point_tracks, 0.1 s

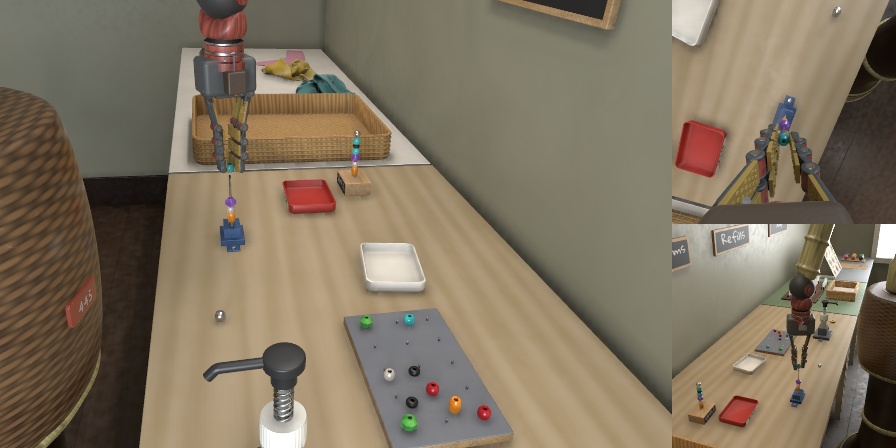R -189 -113 993, -5 88 46, -83 22 -51, 14. Camera 531, 5 -88 -47
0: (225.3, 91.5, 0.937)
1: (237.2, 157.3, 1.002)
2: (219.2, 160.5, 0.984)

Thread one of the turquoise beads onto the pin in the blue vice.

0: (225.1, 96.8, 0.941)
1: (233.4, 162.7, 1.002)
2: (222.9, 164.7, 0.991)
